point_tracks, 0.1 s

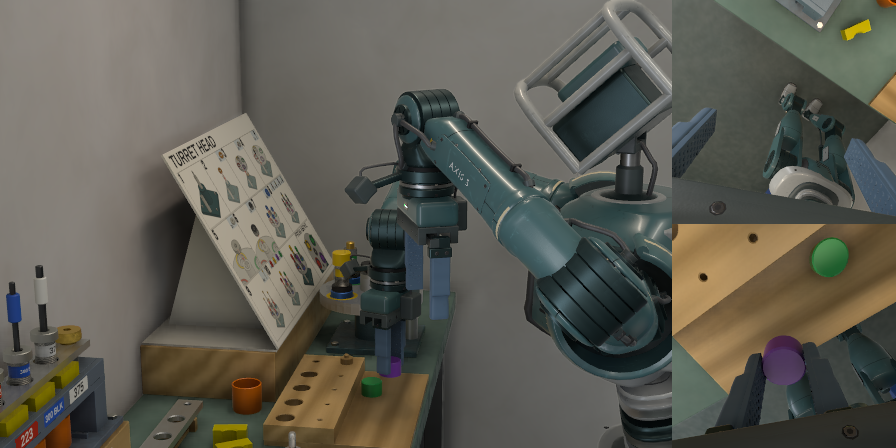R 84 212 1680, 1 98 22, 51 -19 84, 33. L 106 82 1287, 2 97 23, -16 -22 96, 110. Base. Camera 1670, -1 -97 -23
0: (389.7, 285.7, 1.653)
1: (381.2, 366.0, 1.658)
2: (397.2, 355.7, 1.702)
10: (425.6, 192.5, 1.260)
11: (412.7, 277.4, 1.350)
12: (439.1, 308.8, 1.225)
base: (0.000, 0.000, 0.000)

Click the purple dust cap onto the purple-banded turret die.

0: (391.0, 261.9, 1.695)
1: (384.2, 339.5, 1.703)
2: (397.4, 331.5, 1.740)
10: (425.6, 192.3, 1.260)
11: (412.6, 277.3, 1.350)
12: (439.0, 308.5, 1.225)
